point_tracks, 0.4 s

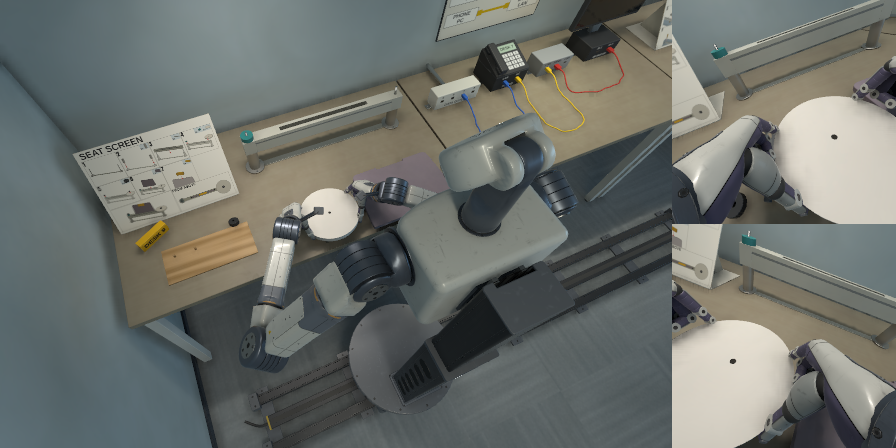R 55 -65 1320, -33 58 75, -39 -81 45, 76, tips 15 -17 121, 15 106 124, 6 43 74, -10 40 66, -22 39 59. L -99 -7 1286, 33 33 88, 40 80 -45, 74, tips 14 13 123, 15 -108 123, 6 -44 74, -10 -41 66, -21 -39 60. Base. Camera 1962, 1 -49 -87
0: (364.8, 180.9, 1.231)
1: (356.9, 215.1, 1.299)
2: (345.4, 193.1, 1.342)
3: (0.015, -0.017, 0.121)
4: (0.015, 0.106, 0.124)
5: (0.006, 0.043, 0.074)
6: (-0.010, 0.040, 0.066)
7: (-0.022, 0.039, 0.059)
10: (289.6, 207.6, 1.181)
11: (310.4, 232.3, 1.265)
12: (300.3, 209.8, 1.308)
13: (0.014, 0.013, 0.123)
14: (0.015, -0.108, 0.123)
15: (0.006, -0.044, 0.074)
16: (-0.010, -0.041, 0.066)
17: (-0.021, -0.039, 0.060)
base: (0.000, 0.000, 0.000)

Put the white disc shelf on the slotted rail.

0: (362.6, 182.0, 1.226)
1: (353.5, 214.5, 1.296)
2: (343.8, 196.1, 1.332)
3: (0.035, 0.017, 0.127)
4: (0.020, 0.089, 0.128)
6: (-0.010, 0.041, 0.065)
10: (292.8, 206.9, 1.181)
11: (313.0, 229.4, 1.269)
12: (304.3, 210.5, 1.304)
13: (0.034, -0.009, 0.127)
14: (0.021, -0.088, 0.129)
17: (-0.021, -0.039, 0.059)
base: (0.000, -0.014, 0.000)
